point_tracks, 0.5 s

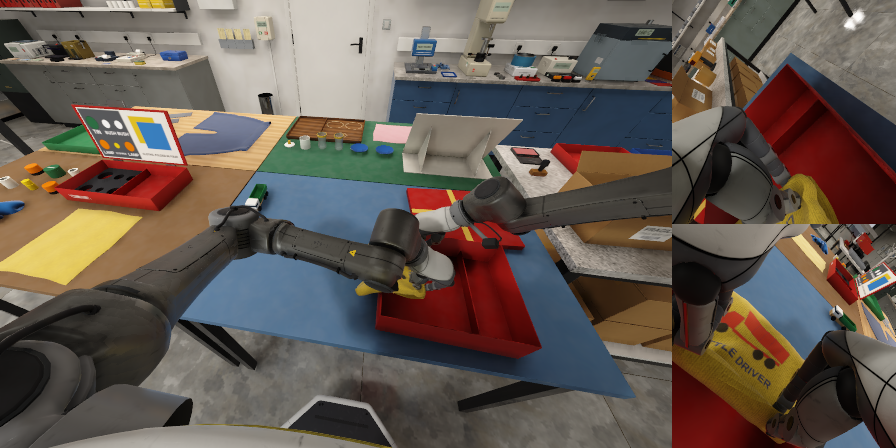R 236 65 645, 3 58 81, -98 -14 14, 0, tips 16 38 135, 18 55 136, 7 48 67, -12 47 60. L 219 156 559, 4 54 84, -98 -14 14, 0, tips 17 -39 134, 18 -57 136, 7 -49 68, -11 -46 60. Base. Head 9 46. Camera 626, 0 -69 -72
0: (429.9, 220.8, 0.547)
1: (420.4, 246.0, 0.643)
2: (413.3, 244.9, 0.646)
3: (0.016, 0.038, 0.135)
4: (0.018, 0.055, 0.136)
5: (0.007, 0.048, 0.067)
6: (-0.012, 0.047, 0.060)
10: (439.6, 267.4, 0.458)
11: (418.5, 284.7, 0.560)
12: (426.8, 286.1, 0.557)
13: (0.017, -0.039, 0.134)
14: (0.018, -0.057, 0.136)
15: (0.007, -0.049, 0.068)
16: (-0.011, -0.046, 0.060)
base: (0.000, 0.000, 0.000)
head: (0.149, 0.799)

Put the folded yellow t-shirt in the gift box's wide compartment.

0: (442.6, 229.9, 0.560)
1: (431.5, 253.2, 0.656)
2: (424.4, 252.1, 0.659)
3: (0.020, 0.071, 0.121)
4: (0.025, 0.023, 0.118)
10: (454.2, 276.9, 0.470)
11: (431.2, 292.1, 0.572)
12: (439.3, 293.5, 0.569)
13: (0.020, -0.068, 0.121)
14: (0.024, -0.025, 0.119)
15: (0.007, -0.048, 0.067)
16: (-0.011, -0.046, 0.061)
base: (0.000, 0.000, -0.001)
head: (0.148, 0.799)
